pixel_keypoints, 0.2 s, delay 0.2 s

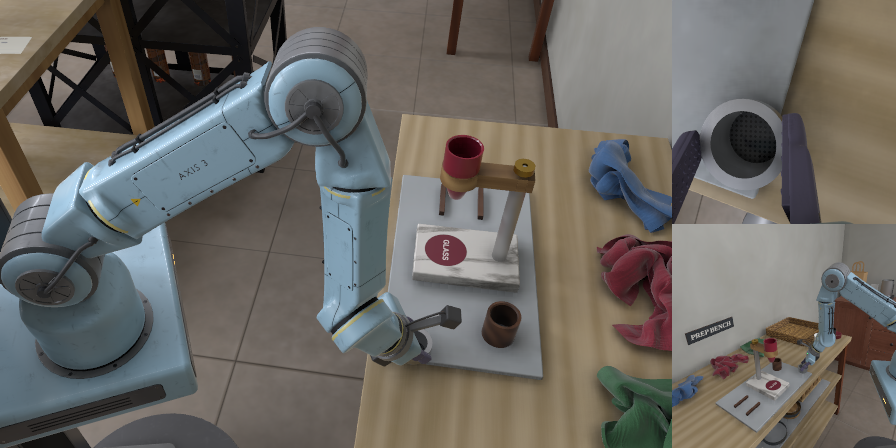R 133 202 962, 56 42 72, 30 70 -64, 55. Base. Camera 890, -1 -68 -73

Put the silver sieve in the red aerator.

R550615470582628470599680475 B500500500
